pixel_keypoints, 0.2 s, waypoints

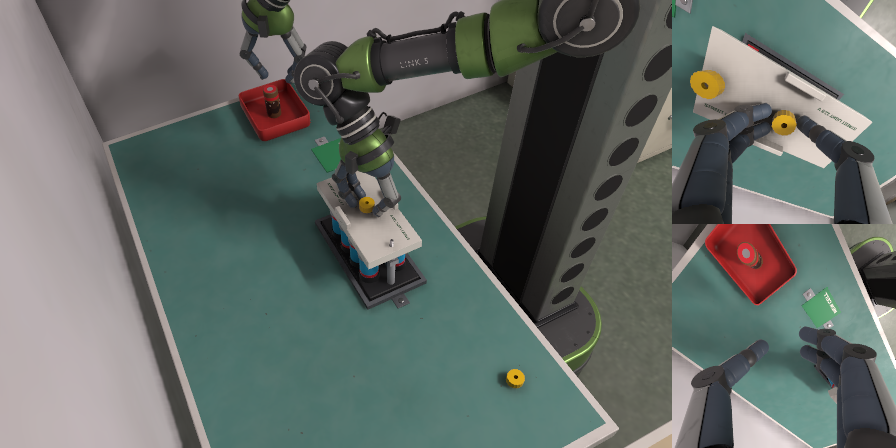R -111 -286 1109, 6 64 77, 99 5 -12, 34, tips 0 -26 145, 12 25 147, -12 25 147. L 51 -36 973, 5 64 77, 76 47 -45, 27, tips 0 23 145, 12 -22 146, -12 -22 146. Base. Camera 1557, -6 -64 -76

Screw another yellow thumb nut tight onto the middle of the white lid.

R431185500428271499453272500t500500500i500500500m500500500 L528384501546464510514466491t500500500i500500500m500500500 B500500500
